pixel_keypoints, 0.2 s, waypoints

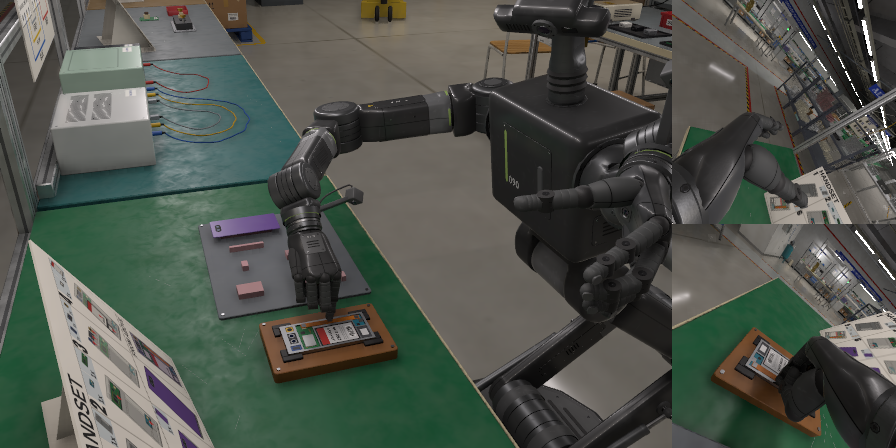R -13 148 1039, 6 95 30, 30 27 -92, 0, tips 21 44 80, 17 47 124, 6 44 75, -10 40 66, -22 39 60. L 200 13 565, -96 25 -14, -26 -56 79, 96, tips 15 12 123, 21 -106 124, 4 -106 125, -13 -107 122, -28 -104 102. Base. Camera 665, 0 -88 -48

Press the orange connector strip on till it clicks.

R486537504489635504493642504t500500499i499500500m500500501r500500500l500500500 L838472500689468500758580500 B500500500
